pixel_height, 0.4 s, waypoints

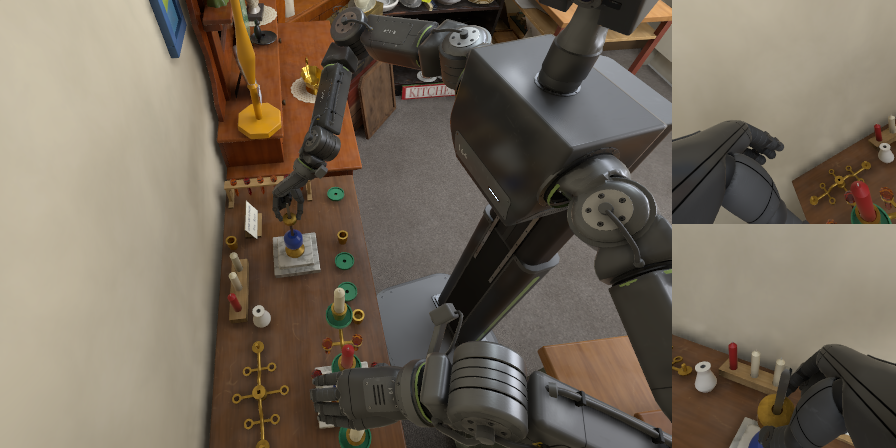R -121 755 561, 5 86 -50, -100 0 -9, 20, tips 12 16 104, 12 59 106, 6 38 53, -9 36 47, -18 35 43. L 24 531 118, -11 96 25, 99 8 13, 81, tips 13 10 103, 18 -89 104, 3 -90 105, -11 -90 102, -24 -88 86. Base. Camera 951, 0 81 58, 100 0 0

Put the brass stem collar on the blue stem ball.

R291230133501500500485t501513497i502487497m500500500r500501500l500500500 L353380420 B500500500
